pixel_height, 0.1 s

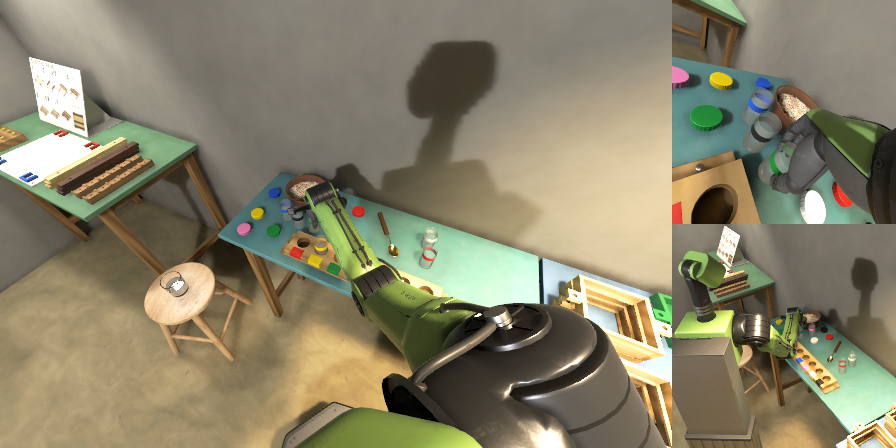R -77 652 587, 0 100 0, -23 0 97, 33, tips 15 20 124, 24 68 125, 6 69 125, -10 40 65. Base. Head -30 49. Camera 702, 0 75 66, 100 0 0

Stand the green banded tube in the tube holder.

R312216061500500500485t501514498i499493499m500492498r500500497 B500500500 E500500
